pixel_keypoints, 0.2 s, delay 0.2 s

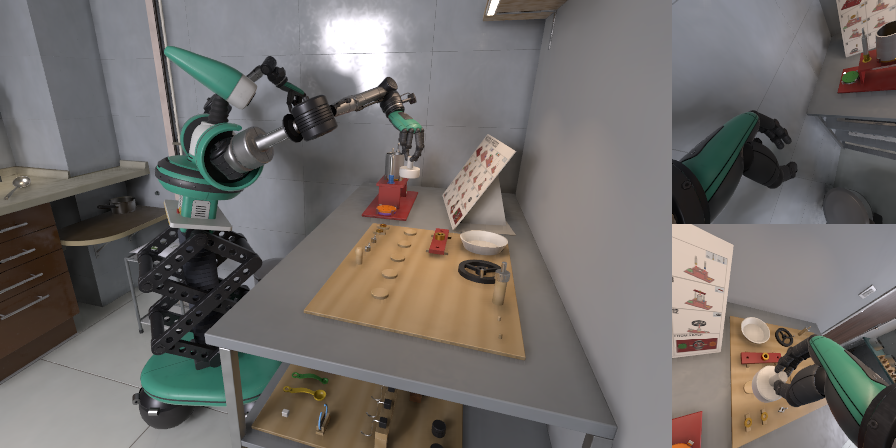R 227 -204 1141, 3 95 30, 57 23 -79, 10, tips 14 34 124, 23 58 125, 6 60 125, -10 43 56, -22 42 51. L -160 -470 1608, 5 93 38, -89 21 -40, 28, tips 16 -25 124, 24 -68 126, 6 -68 125, -10 -40 66, -22 -39 59. Base. Camera 447, 0 -94 -35

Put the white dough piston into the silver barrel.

R569317571566375565571375575t501512496i499494498m500494498r500500500l501500500 L459290500458336502466334499t500500500i500500500m500500500r500500500l500500500 B500500500
